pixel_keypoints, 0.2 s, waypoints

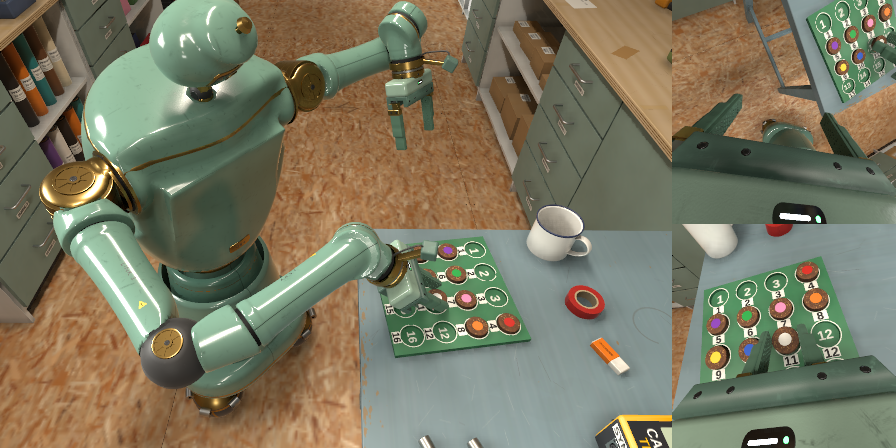R 180 126 802, 73 41 55, 11 72 -68, 37. L 167 -190 944, 20 87 45, -60 47 -65, 110. Camera 709, 0 -69 -73

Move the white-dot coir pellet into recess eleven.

R555573510595591507602626512
